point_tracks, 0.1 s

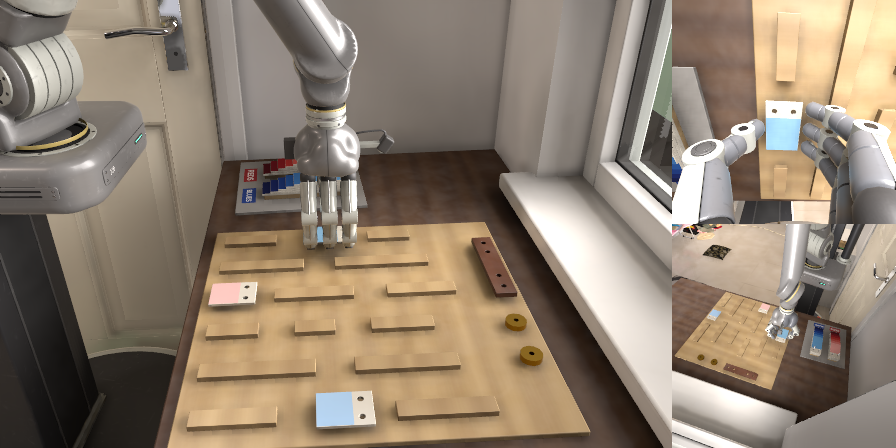R -12 1 1016, 2 87 49, 4 49 -87, 52, tips 0 -39 176, 30 37 178, 0 37 178, -30 37 178. Camera 548, -2 -87 -50
0: (326.1, 155.8, 0.957)
1: (327.2, 213.3, 1.047)
2: (328.6, 234.9, 0.984)
3: (0.000, -0.039, 0.176)
4: (0.030, 0.037, 0.178)
5: (0.000, 0.037, 0.178)
6: (-0.030, 0.037, 0.178)

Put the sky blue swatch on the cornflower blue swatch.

0: (326.3, 160.5, 0.962)
1: (327.5, 217.4, 1.052)
2: (329.0, 239.2, 0.989)
